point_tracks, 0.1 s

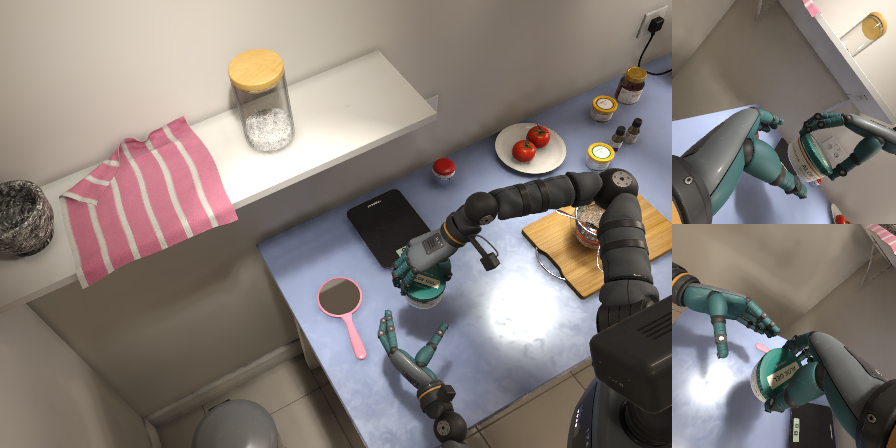R 190 122 1276, 8 59 80, -97 24 -8, 84, tips 14 0 126, 23 98 126, 4 99 125, -13 95 121, -28 94 107. L 164 204 1258, 26 -79 55, 96 17 -21, 96, tips 15 12 123, 21 -106 124, 4 -106 125, -13 -107 122, -28 -104 102. Camera 1351, -7 -59 -81
0: (427.7, 249.6, 1.180)
1: (448.6, 275.2, 1.281)
2: (401.4, 287.1, 1.272)
3: (0.014, 0.000, 0.126)
4: (0.023, 0.098, 0.126)
5: (0.004, 0.099, 0.125)
6: (-0.013, 0.095, 0.121)
7: (-0.028, 0.094, 0.107)
10: (402.1, 375.4, 1.192)
11: (441.8, 327.3, 1.245)
12: (386.4, 315.9, 1.270)
13: (0.015, 0.012, 0.123)
14: (0.021, -0.106, 0.124)
15: (0.004, -0.106, 0.125)
16: (-0.013, -0.107, 0.122)
17: (-0.028, -0.104, 0.102)

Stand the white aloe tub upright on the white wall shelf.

0: (427.8, 249.4, 1.179)
1: (445.4, 275.9, 1.279)
2: (404.8, 286.2, 1.272)
3: (0.015, 0.052, 0.120)
4: (0.021, 0.069, 0.127)
5: (0.005, 0.084, 0.125)
6: (-0.012, 0.088, 0.122)
7: (-0.028, 0.095, 0.107)
10: (403.6, 370.5, 1.198)
11: (443.0, 322.9, 1.252)
12: (387.9, 311.6, 1.276)
